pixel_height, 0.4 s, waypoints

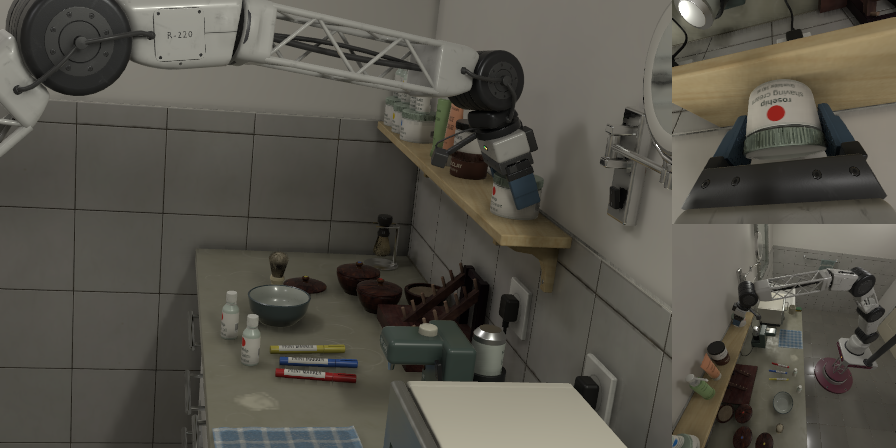R 320 343 1492, 42 91 6, -15 0 99, 76. Camera 713, 2 27 96, 100 -9 0

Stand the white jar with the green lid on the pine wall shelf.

R516191370500500500518
